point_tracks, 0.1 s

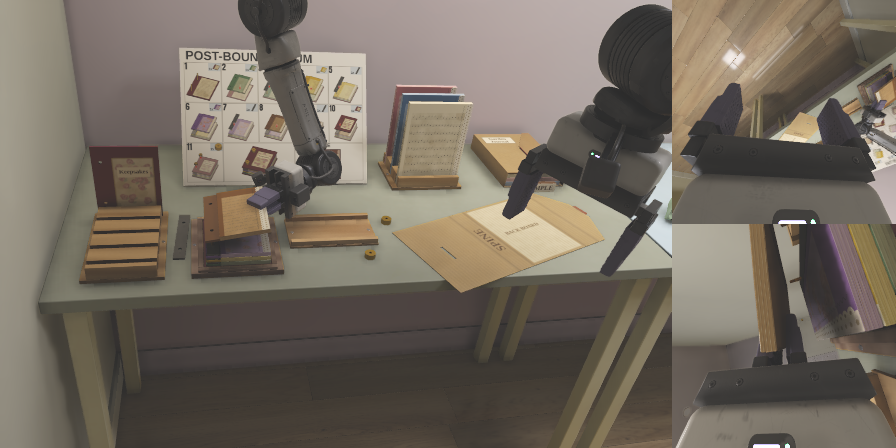R -146 -32 1137, -63 47 -62, 5 82 57, 9. L 222 6 586, -26 82 52, -74 -51 44, 94. Base. Camera 693, 9 -83 -54
0: (300.2, 179.0, 1.211)
1: (256.7, 199.5, 1.129)
2: (258.5, 212.3, 1.145)
10: (626.4, 116.5, 0.525)
11: (512.9, 200.0, 0.611)
12: (619.7, 260.2, 0.561)
base: (0.000, 0.000, 0.000)

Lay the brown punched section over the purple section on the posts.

0: (300.2, 180.9, 1.214)
1: (256.8, 201.5, 1.131)
2: (258.4, 213.2, 1.146)
10: (626.3, 116.5, 0.525)
11: (512.9, 200.0, 0.611)
12: (619.7, 260.2, 0.561)
